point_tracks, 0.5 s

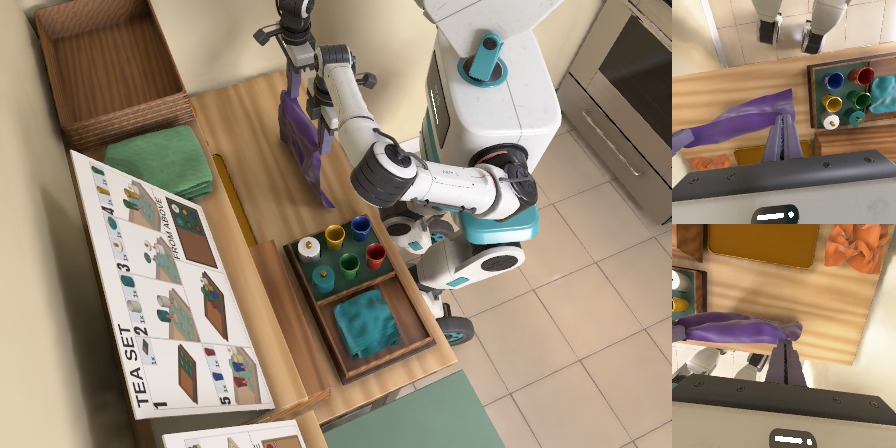R -106 -330 1329, -9 52 85, -40 -80 44, 2. L -28 -179 1245, -9 51 85, 41 80 -44, 2. Base. Camera 1230, 3 -49 -87
0: (293.4, 51.8, 1.226)
1: (293.9, 93.0, 1.324)
2: (290.6, 86.9, 1.333)
10: (326.8, 110.4, 1.143)
11: (324.8, 149.7, 1.240)
12: (321.0, 142.7, 1.250)
base: (0.000, 0.000, 0.000)

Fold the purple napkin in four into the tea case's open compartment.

0: (290.8, 54.0, 1.229)
1: (291.0, 94.8, 1.326)
2: (288.1, 89.3, 1.335)
10: (323.9, 112.8, 1.144)
11: (321.9, 151.5, 1.242)
12: (318.5, 145.2, 1.251)
